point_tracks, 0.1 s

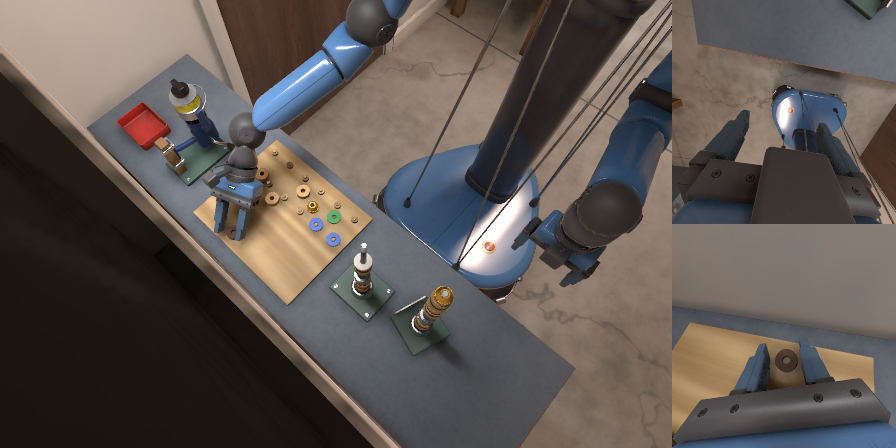R -233 14 937, -24 90 35, -93 -32 19, 42. L 384 67 787, 5 39 92, -72 -63 30, 94. Base. Camera 892, -5 -39 -92
0: (238.0, 178.2, 0.895)
1: (241.6, 234.0, 0.931)
2: (216.9, 224.8, 0.943)
10: (572.4, 235.6, 0.677)
11: (516.1, 239.6, 0.804)
12: (569.3, 279.8, 0.770)
base: (0.000, 0.000, 0.000)

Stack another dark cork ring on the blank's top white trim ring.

0: (238.8, 179.7, 0.900)
1: (242.3, 235.1, 0.937)
2: (217.7, 225.9, 0.949)
10: (572.4, 235.5, 0.677)
11: (516.1, 239.5, 0.804)
12: (569.4, 279.7, 0.770)
